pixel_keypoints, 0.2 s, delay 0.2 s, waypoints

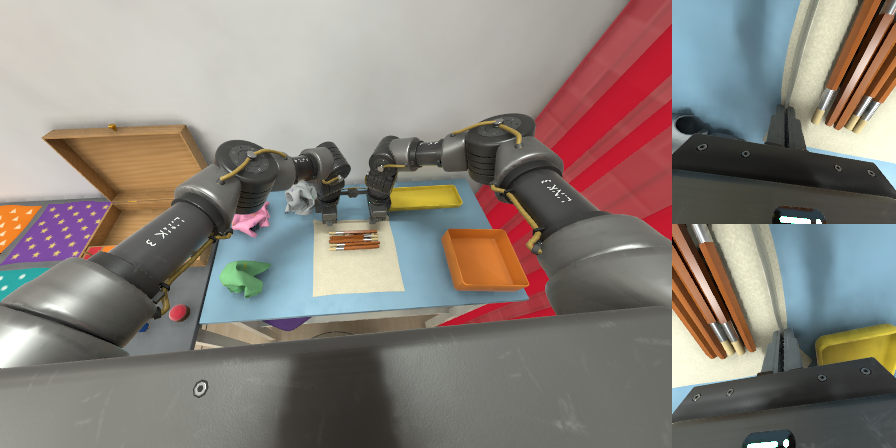R 132 -15 813, 0 55 84, -6 -84 55, 4. L -23 -8 808, -1 54 84, 6 84 -54, 2. Base. Head -5 57. Camera 688, 0 -54 -84

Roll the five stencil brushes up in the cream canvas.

R542461454537495464537491457 L492464454493498463492494456 B500500500 E501500
